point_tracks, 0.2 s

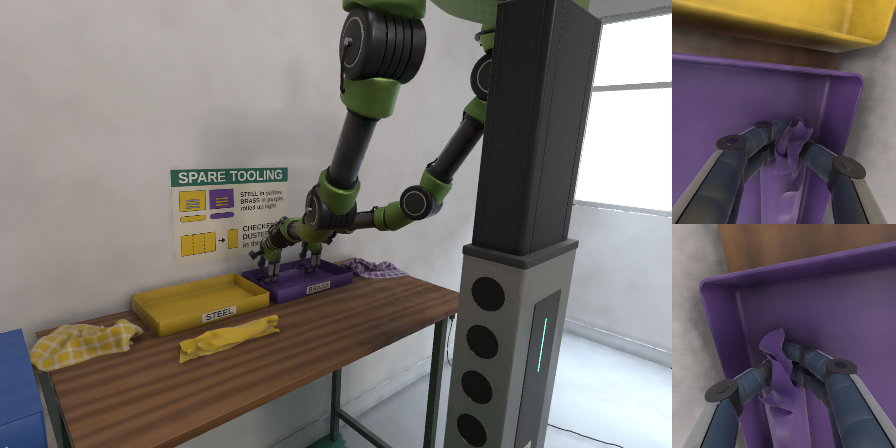R -110 170 1505, -22 89 40, 63 44 -64, 0, tips 0 -7 145, 12 6 147, -12 7 146. L -244 190 1386, -22 89 40, -63 -44 64, 0, tips 0 9 145, 12 -3 147, -12 -5 147. Base. Camera 1344, 4 -98 -21
0: (312.2, 240.1, 1.458)
1: (304.4, 266.5, 1.512)
2: (307.4, 269.2, 1.499)
3: (0.000, -0.007, 0.145)
4: (0.012, 0.006, 0.147)
5: (-0.012, 0.007, 0.146)
10: (270.0, 247.8, 1.338)
11: (263.4, 276.1, 1.392)
12: (266.3, 279.2, 1.379)
13: (0.000, 0.009, 0.145)
14: (0.012, -0.003, 0.147)
15: (-0.012, -0.005, 0.147)
base: (0.000, 0.000, 0.000)

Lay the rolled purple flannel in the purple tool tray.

0: (312.3, 240.6, 1.459)
1: (304.5, 266.9, 1.513)
2: (307.6, 269.7, 1.500)
3: (0.000, 0.018, 0.131)
4: (0.012, -0.015, 0.136)
5: (-0.012, -0.010, 0.138)
10: (269.8, 248.4, 1.338)
11: (263.1, 276.6, 1.393)
12: (266.2, 279.8, 1.380)
13: (0.000, -0.016, 0.130)
14: (0.012, 0.018, 0.136)
15: (-0.012, 0.015, 0.136)
